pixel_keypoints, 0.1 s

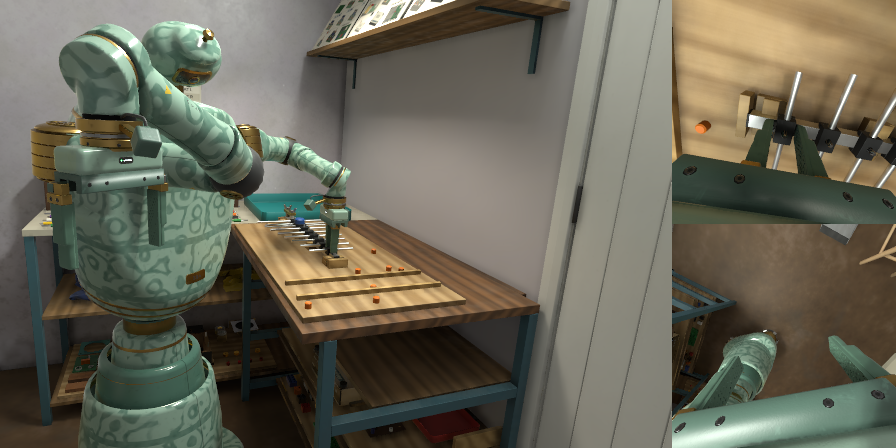R -268 27 560, -6 97 23, -46 17 -87, 110. L -14 68 1369, -6 97 23, -37 -24 90, 28. Base. Camera 440, 6 -97 -23

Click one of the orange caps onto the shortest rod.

R276384500 L498465493492520496498528490 B500500500
